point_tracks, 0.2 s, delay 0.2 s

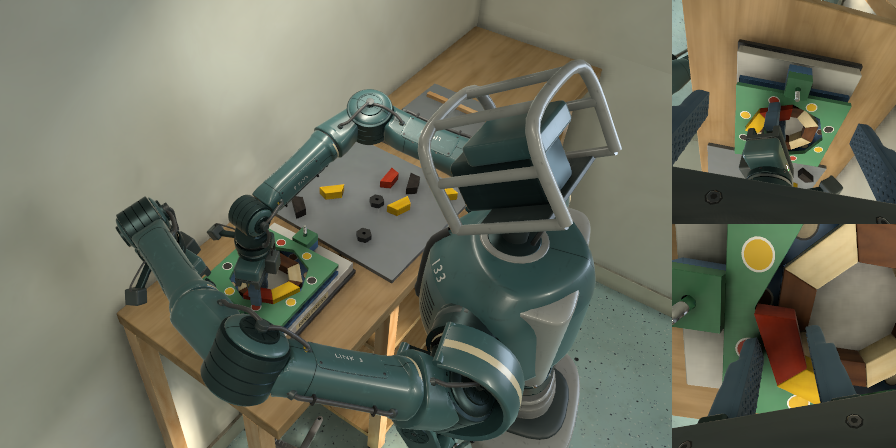R -153 135 1366, 0 72 70, 22 -68 70, 35. L -240 108 1152, 17 53 83, -80 -42 43, 110. Base. Camera 1139, 0 -71 -70
0: (253.4, 249.0, 1.282)
1: (254.3, 300.8, 1.347)
2: (262.4, 280.3, 1.385)
10: (165.6, 252.5, 1.052)
11: (166.0, 269.8, 1.180)
12: (220.5, 305.7, 1.124)
base: (0.000, 0.000, 0.000)

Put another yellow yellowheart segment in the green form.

0: (253.1, 233.3, 1.257)
1: (254.1, 286.9, 1.321)
2: (262.2, 266.4, 1.359)
